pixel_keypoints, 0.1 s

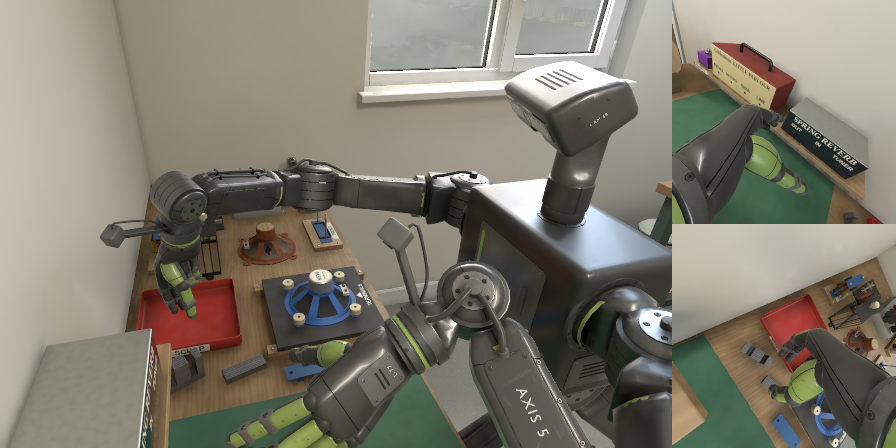R -268 147 789, 23 95 22, -63 -2 78, 46, tips 15 16 125, 24 77 125, 7 77 125, -10 40 66, -21 40 60. L -65 174 456, -78 32 53, 36 -46 81, 96, tips 15 12 123, 21 -106 124, 4 -106 125, -13 -107 122, -28 -104 102. Base. Camera 698, 2 -87 -49

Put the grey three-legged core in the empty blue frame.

R327529502356629500341619505t500500500i500500500m500500500r500500501l500500500 L532729500461694500406826500
